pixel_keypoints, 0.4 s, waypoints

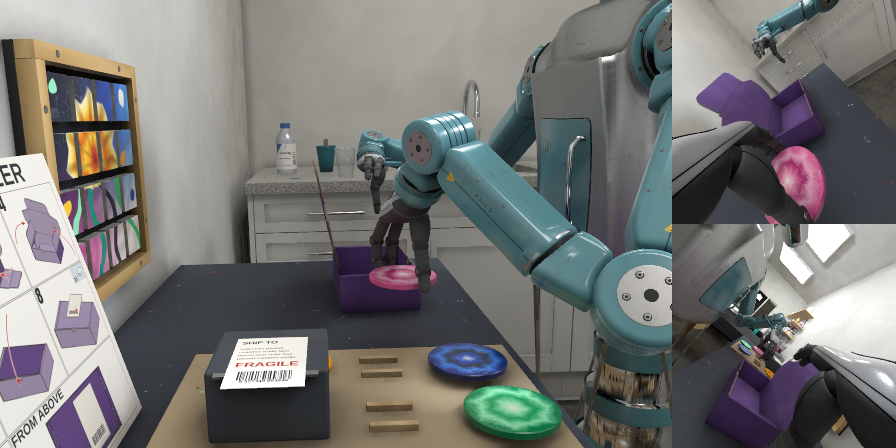R 85 -53 1207, -3 92 -40, -11 -40 -91, 96, tips 16 -36 107, 21 129 107, 4 130 108. L 96 71 814, 1 98 21, 40 19 -90, 90, tips 15 13 123, 21 -92 125, 4 -93 125. Base. Camera 322, -2 -98 -18

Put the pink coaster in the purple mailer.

R538390500539479500537443500t500500500i500500500m500500499 L543432686555544700530525666t501469505i499522499m500512499 B500500500
